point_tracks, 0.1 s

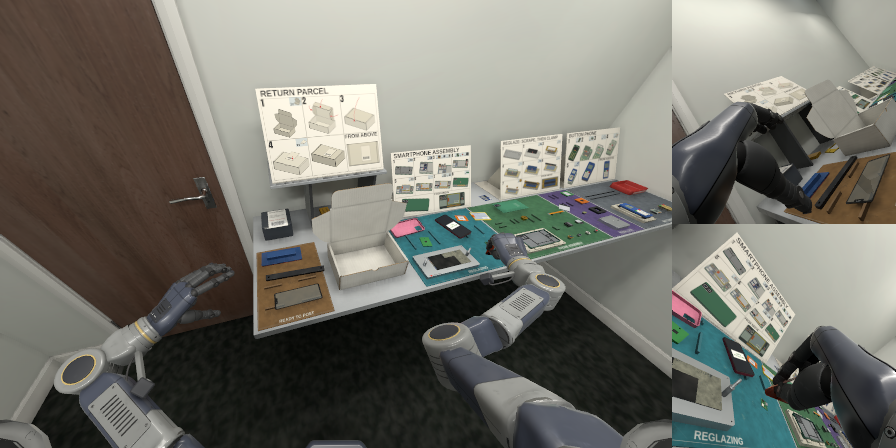R 519 76 757, 22 13 97, -6 -99 14, 0, tips 11 36 124, 18 42 122, 6 45 63, -10 43 56, -22 41 51. L -282 172 553, 51 2 86, -35 92 18, 96, tips 15 12 123, 21 -106 124, 4 -106 125, -13 -107 122, -28 -104 102. Base. Head 0 40. Camera 663, 1 -77 -64
0: (507.0, 244.4, 0.641)
1: (489.0, 248.6, 0.755)
2: (488.1, 242.7, 0.758)
3: (0.011, 0.036, 0.124)
4: (0.018, 0.042, 0.122)
5: (0.006, 0.045, 0.063)
6: (-0.010, 0.043, 0.056)
7: (-0.022, 0.041, 0.051)
10: (164.2, 307.5, 0.449)
11: (214.8, 312.5, 0.563)
12: (226.9, 272.1, 0.542)
13: (0.015, 0.012, 0.123)
14: (0.021, -0.106, 0.124)
15: (0.004, -0.106, 0.125)
16: (-0.013, -0.107, 0.122)
17: (-0.028, -0.104, 0.102)
base: (0.000, 0.000, 0.000)
head: (0.000, 0.699)

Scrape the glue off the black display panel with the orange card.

0: (507.6, 244.8, 0.647)
1: (489.5, 249.1, 0.762)
2: (488.6, 243.1, 0.765)
3: (0.025, 0.056, 0.117)
4: (0.021, 0.029, 0.115)
6: (-0.010, 0.042, 0.056)
7: (-0.021, 0.041, 0.051)
10: (168.7, 305.2, 0.452)
11: (217.9, 311.0, 0.566)
12: (230.5, 270.7, 0.545)
base: (0.027, -0.036, 0.008)
head: (-0.002, 0.699)
